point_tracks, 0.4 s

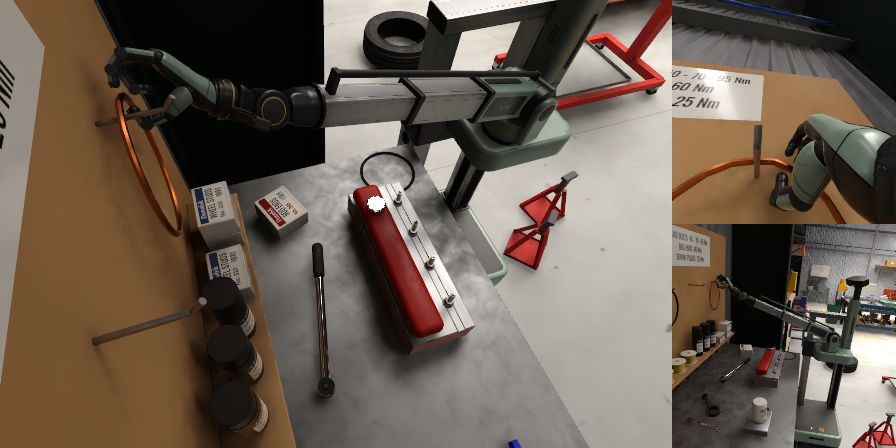R -303 -170 529, -77 54 -34, -27 -76 -59, 15, tips 17 26 107, 17 68 108, 6 43 74, -10 40 66. Camera 1011, 2 -54 -84
0: (193.2, 64.8, 0.570)
1: (123.0, 111.6, 0.540)
2: (107.5, 87.5, 0.519)
3: (0.017, 0.026, 0.107)
4: (0.017, 0.068, 0.108)
5: (0.006, 0.043, 0.074)
6: (-0.010, 0.040, 0.066)

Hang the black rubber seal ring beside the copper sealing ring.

0: (232.8, 53.1, 0.588)
1: (167.2, 98.0, 0.558)
2: (153.9, 74.3, 0.537)
4: (0.017, 0.069, 0.108)
5: (0.007, 0.043, 0.073)
